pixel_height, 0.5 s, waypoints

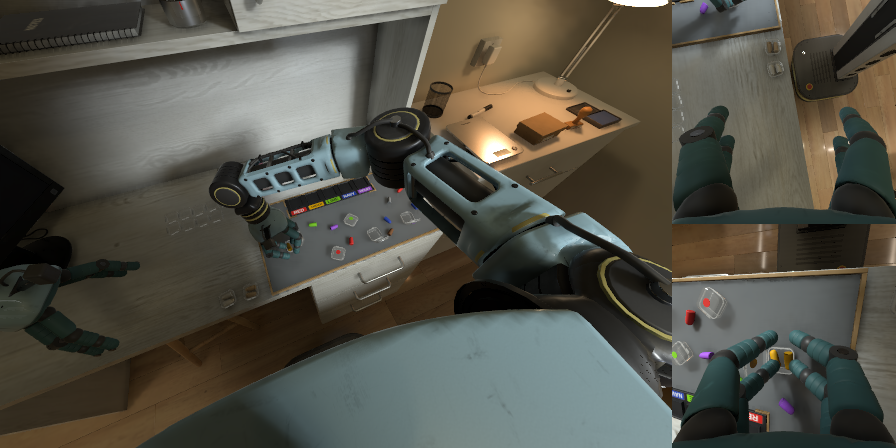R -121 524 265, 34 93 -12, -87 26 -42, 11, tips 19 -14 131, 19 13 131, -19 13 130, -19 -13 131. L -381 399 92, 41 91 9, 21 1 -98, 112, tips 19 66 131, 19 -66 131, -19 -66 131, -19 66 131. Base. Head -22 57. Camera 563, 0 84 54, 100 0 0

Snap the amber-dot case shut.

R282245058500502500505t500494500i500507500m500507501r500492500 L113304164 B500500500
